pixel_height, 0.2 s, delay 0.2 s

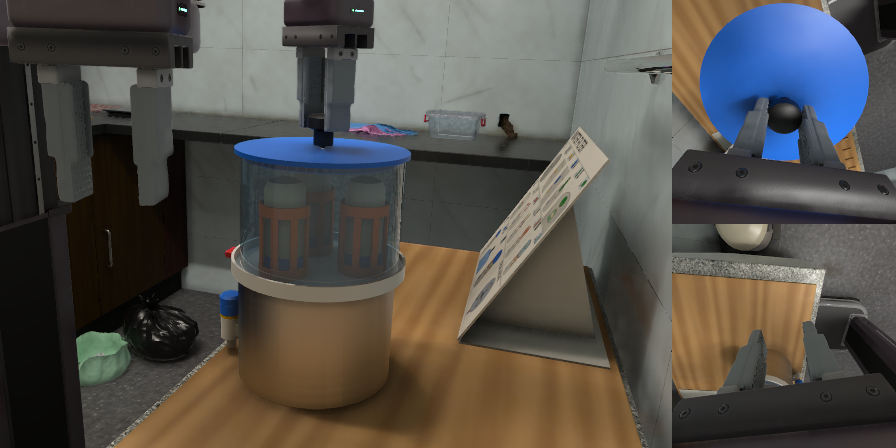R -141 82 375, 0 100 -1, -100 0 5, 41. L -10 60 640, 0 100 0, -63 0 78, 35. Base. Camera 375, 1 27 96, 100 -4 0

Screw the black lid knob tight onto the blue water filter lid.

R114181293500500500500 L323123308500592500497 B500500500
